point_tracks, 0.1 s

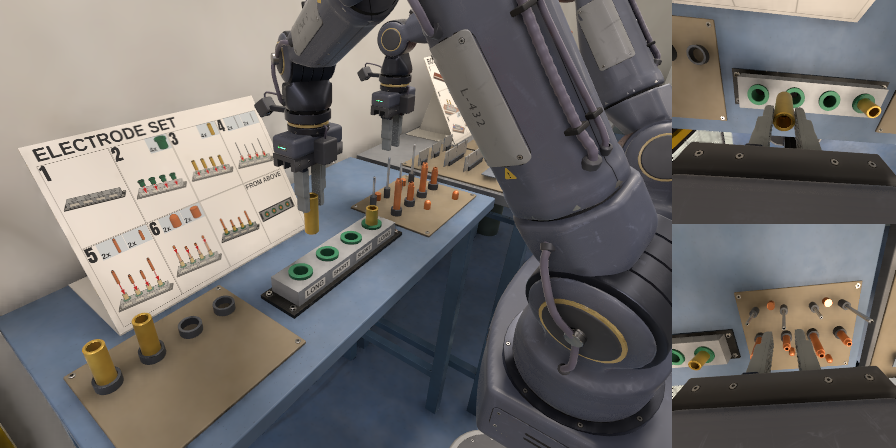R 128 -189 936, 0 87 50, 63 -39 67, 26. L -42 -39 670, 0 87 49, 63 -38 67, 25. Base. Camera 448, 0 -86 -50
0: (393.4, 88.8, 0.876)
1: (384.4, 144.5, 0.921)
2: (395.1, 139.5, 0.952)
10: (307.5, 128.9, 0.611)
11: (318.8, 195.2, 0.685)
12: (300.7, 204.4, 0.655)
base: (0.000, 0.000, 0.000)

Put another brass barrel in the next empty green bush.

0: (393.4, 88.8, 0.876)
1: (384.4, 144.5, 0.921)
2: (395.1, 139.4, 0.952)
10: (332.8, 124.3, 0.641)
11: (338.7, 189.5, 0.711)
12: (327.6, 195.3, 0.690)
